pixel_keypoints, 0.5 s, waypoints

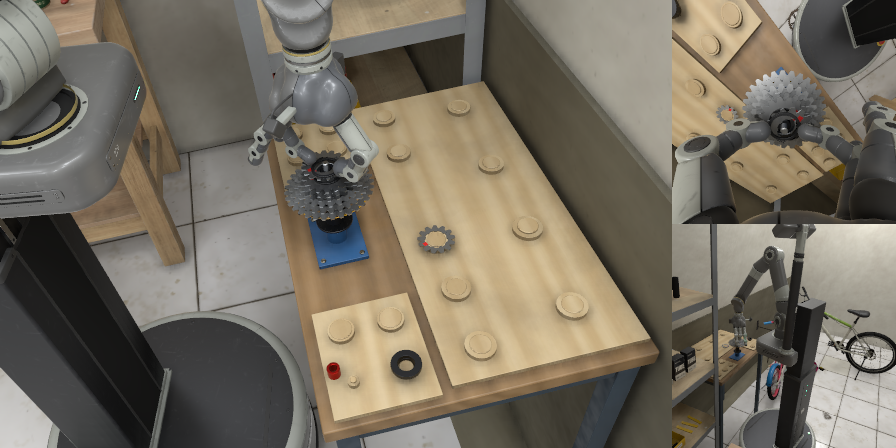R -14 -82 918, 11 68 72, -83 -34 44, 33, tips 0 -29 157, 30 107 170, 0 28 160, -30 108 169. Base. Camera 1567, -11 -68 -73

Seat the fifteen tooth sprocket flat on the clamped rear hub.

R479315502501423505479411498t500503499i500499500m500494498r500501501 B500500500
